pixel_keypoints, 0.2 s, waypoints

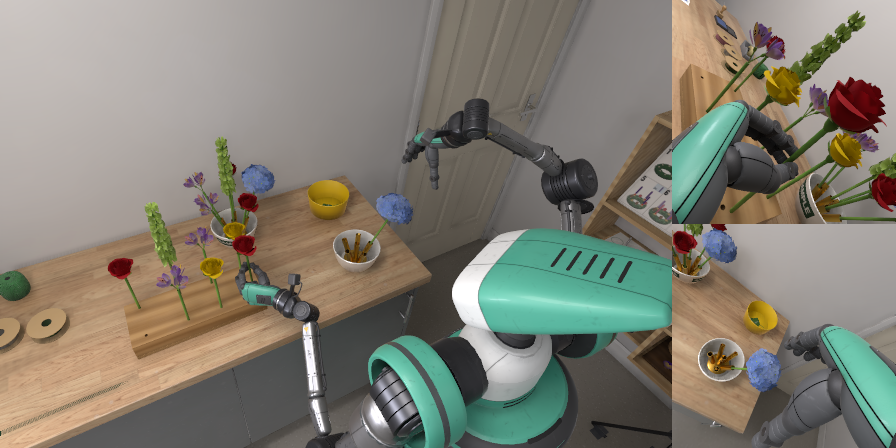R 209 -131 1029, -5 72 69, -47 -63 62, 96, tips 15 -12 123, 21 106 124, 4 106 125, -13 107 122, -28 104 102. L -241 121 1150, -36 -58 73, 93 -21 29, 2, tips 15 -37 125, 24 -54 126, 6 -54 126, -10 -43 57, -22 -41 52. Base. Camera 1091, 5 -72 -69

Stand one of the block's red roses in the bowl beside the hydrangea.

R593357500 L422608498415562497410563499t501491498i499503499m500506497r500500500l500500500 B500500500
